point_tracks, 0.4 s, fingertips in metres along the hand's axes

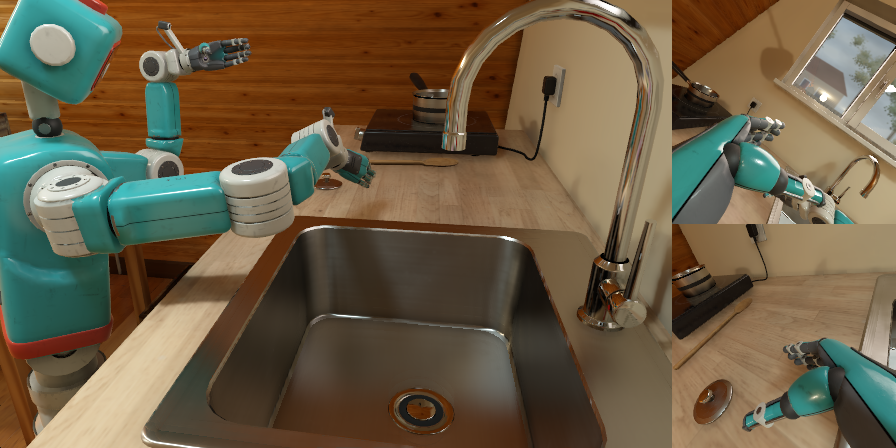R 24 -104 950, -16 9 98, 96 22 14, 63, tips 10 -8 81, 14 69 82, 3 70 83, -8 70 80, -19 69 68. L -197 -319 931, 60 19 -78, -77 38 -51, 63, tips 10 8 81, 14 -69 82, 3 -70 83, -8 -70 80, -19 -69 68. Camera 524, -1 -92 -39
0: (362.2, 152.0, 0.832)
1: (326.3, 160.9, 0.945)
2: (369.8, 171.7, 0.956)
3 thumb: (0.010, -0.008, 0.081)
4 index: (0.014, 0.069, 0.082)
5 middle: (0.003, 0.070, 0.083)
6 ring: (-0.008, 0.070, 0.080)
7 little: (-0.019, 0.069, 0.068)
10: (199.3, 51.1, 1.024)
11: (205.0, 51.2, 0.910)
12: (245.6, 41.6, 0.952)
13 thumb: (0.010, 0.008, 0.081)
14 index: (0.014, -0.069, 0.082)
15 middle: (0.003, -0.070, 0.083)
16 ring: (-0.008, -0.070, 0.080)
17 little: (-0.019, -0.069, 0.068)

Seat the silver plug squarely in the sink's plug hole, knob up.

0: (348.0, 127.4, 0.879)
1: (317.5, 160.8, 0.984)
2: (359.7, 156.3, 0.998)
10: (199.2, 51.1, 1.024)
11: (204.9, 51.4, 0.910)
12: (245.5, 41.6, 0.952)
